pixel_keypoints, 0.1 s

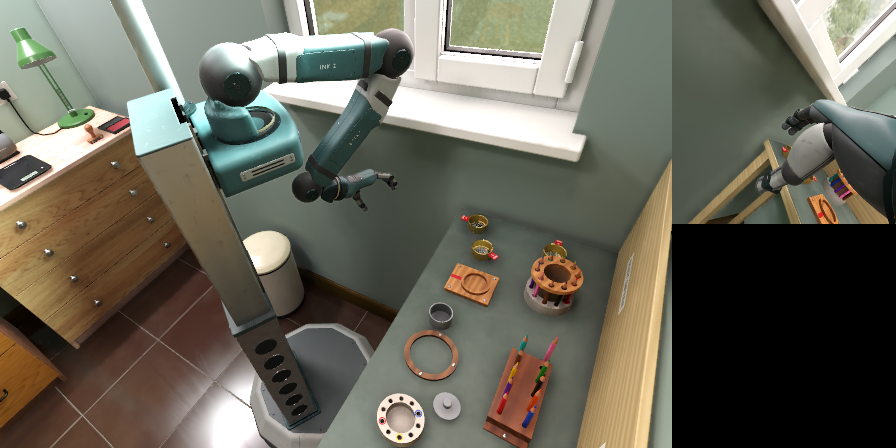R 118 -80 1096, 54 46 71, 74 -65 -15, 83, tips 15 -3 124, 21 96 126, 4 96 125. Base. Camera 850, -13 -71 -69

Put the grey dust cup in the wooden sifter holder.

R527430482538484476564451472t500503500i500499500m500499500 B500500500
